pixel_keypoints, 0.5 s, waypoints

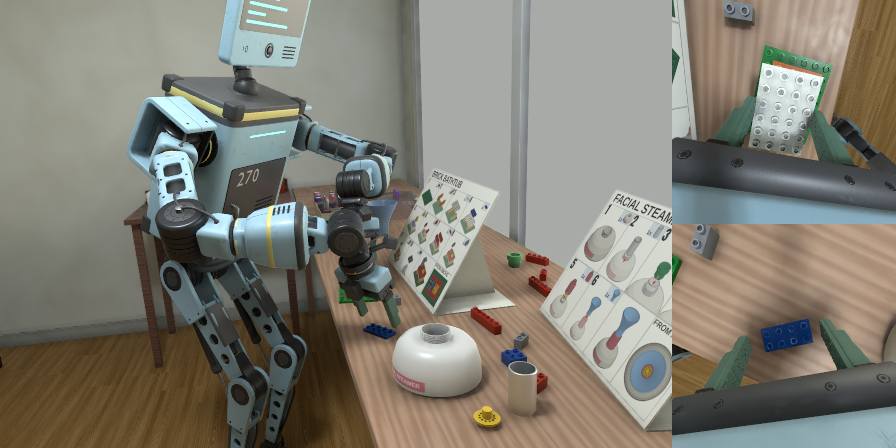R 88 188 1051, 33 82 46, 69 12 -72, 79. L 58 108 1274, 7 100 3, -100 7 -1, 62. Base. Camera 478, -7 -97 -24

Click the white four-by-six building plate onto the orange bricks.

L517500499506573500534569498 B500500500
